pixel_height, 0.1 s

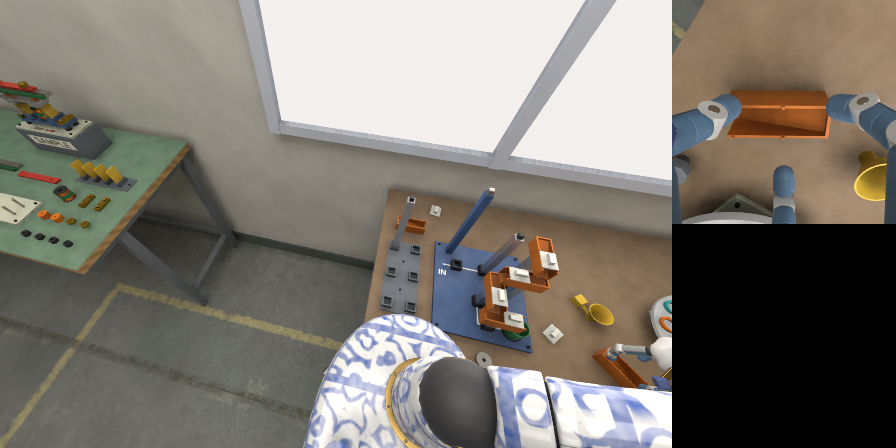R 726 736 85, 0 100 -1, 3 1 100, 69, tips 0 -43 147, 37 21 147, -37 21 147. Base. Camera 813, 0 82 57, 100 0 0

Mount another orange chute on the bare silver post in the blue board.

R629366066501501499501t500500500i500500500m500500500 B500500500
